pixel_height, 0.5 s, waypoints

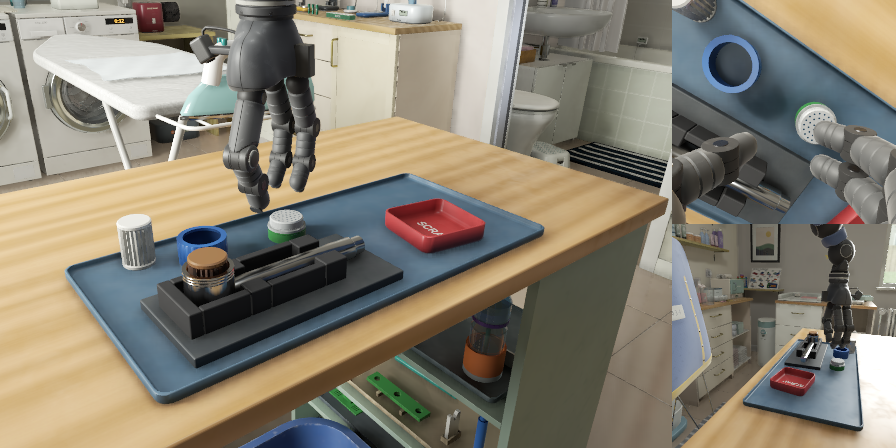R -66 232 608, 1 100 2, 37 -2 93, 44, tips 0 -33 176, 15 33 178, -15 33 178. Camera 321, 1 42 91, 100 -2 0

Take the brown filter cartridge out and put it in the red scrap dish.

R202217110500442500498t500501500i500499500m500499500
